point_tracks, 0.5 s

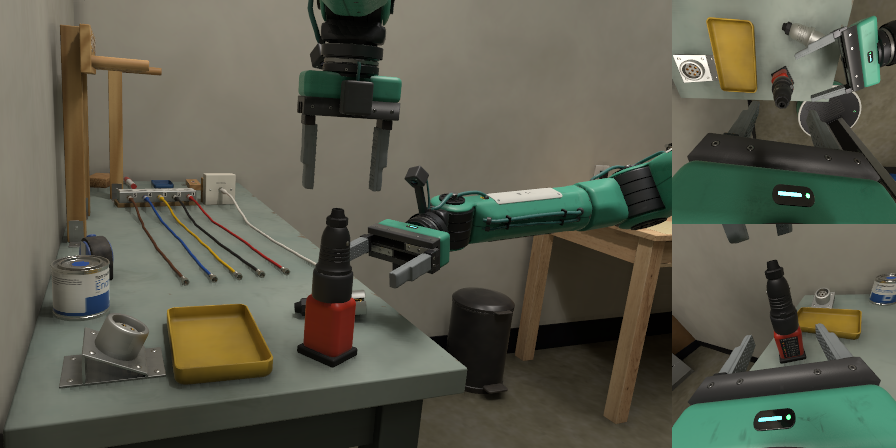R 40 58 731, -66 29 -69, -75 -19 64, 91. L 8 -53 660, -7 97 23, 97 2 23, 71. Camera 320, 7 -97 -22
0: (416.4, 238.8, 0.814)
1: (400.0, 277.5, 0.696)
2: (334.0, 257.2, 0.766)
10: (349.5, 74.0, 0.633)
11: (377.9, 179.6, 0.671)
12: (303.7, 176.7, 0.649)

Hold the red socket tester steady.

0: (415.6, 240.9, 0.811)
1: (398.4, 280.5, 0.693)
2: (332.6, 259.8, 0.764)
10: (348.4, 76.3, 0.632)
11: (377.1, 181.7, 0.671)
12: (302.8, 179.1, 0.650)
